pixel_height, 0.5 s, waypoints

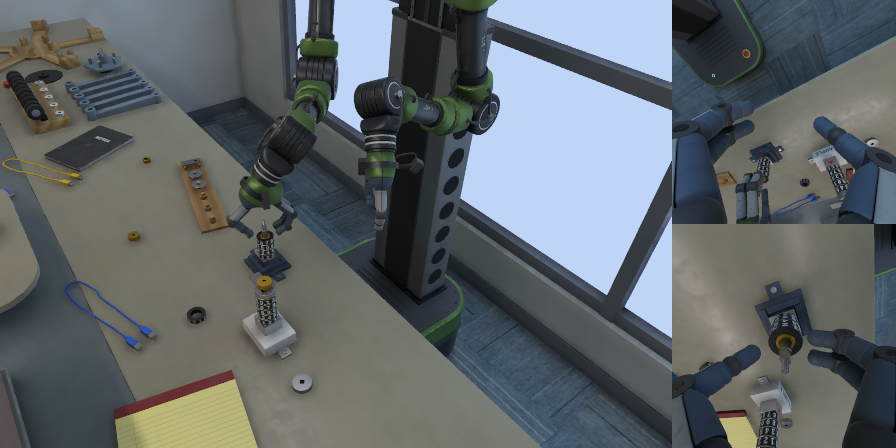R -149 756 895, -2 100 0, 93 1 36, 46, tips 0 -32 129, 12 31 130, -12 31 130. L 92 676 867, 0 100 0, 4 0 -100, 63, tips 0 41 139, 12 -39 141, -12 -39 141. Base. Camera 848, 1 63 78, 100 -1 0

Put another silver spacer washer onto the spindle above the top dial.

R254185155500505499501t500500500m500500500 L359202182500518500499t500500500i500500500m500500499 B500500500
